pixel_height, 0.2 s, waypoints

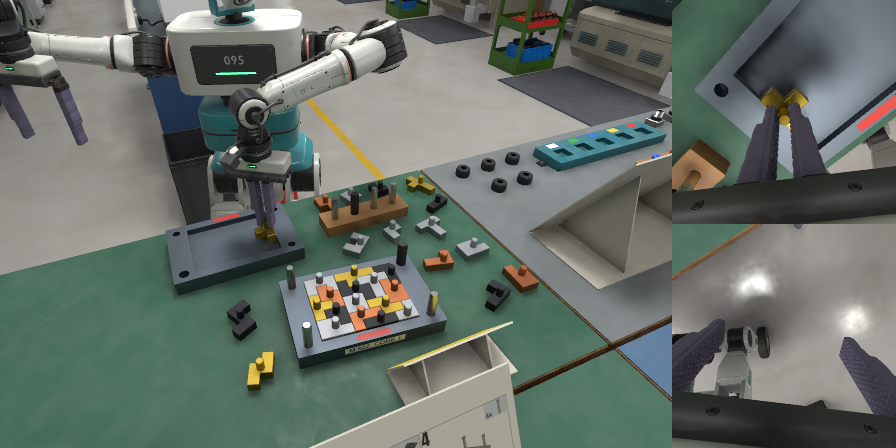R -623 419 841, 0 100 0, -97 -1 24, 128. L -163 577 732, 0 100 0, -97 0 23, 13. Base. Camera 638, -1 63 78, 100 2 0

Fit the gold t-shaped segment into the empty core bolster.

R053134219 L266220059500500500510 B500500500
